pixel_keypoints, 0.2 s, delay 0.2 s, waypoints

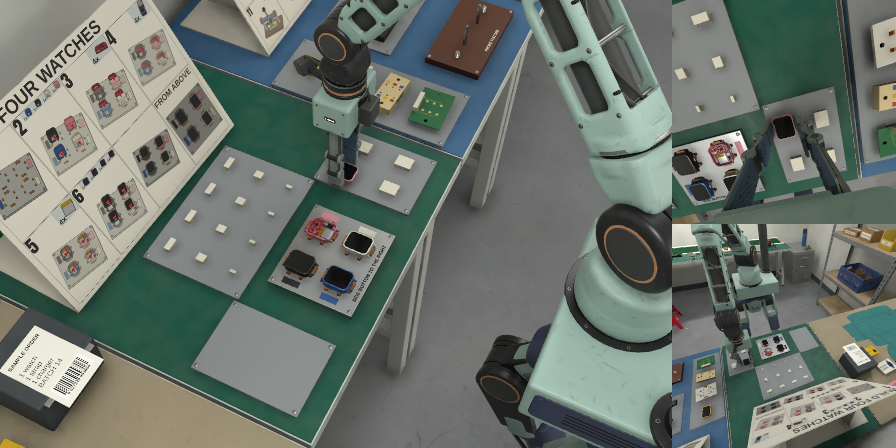R 12 -98 1387, 0 57 82, 45 -73 51, 39. Base. Camera 1114, 0 -57 -82

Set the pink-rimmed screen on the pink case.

R507329495499421497513388494 B500500500
